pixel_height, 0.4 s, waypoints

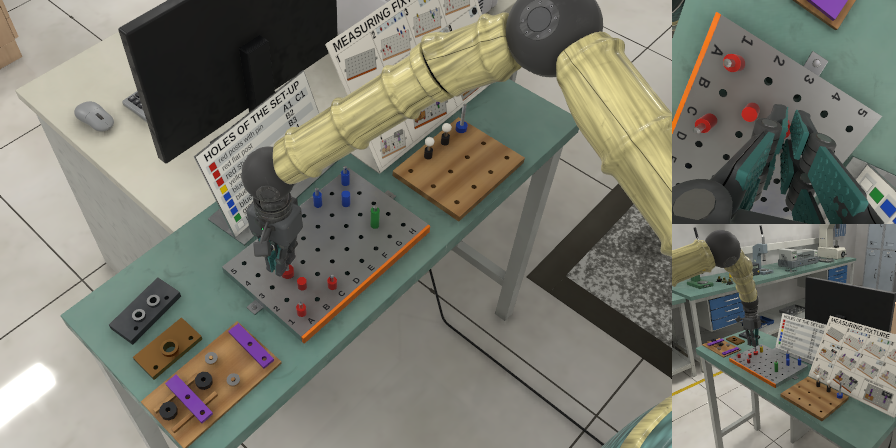R -130 1122 789, 0 100 0, -86 0 51, 6. Camera 1212, -2 79 61, 100 3 0

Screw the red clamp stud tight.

R277256089500559500494
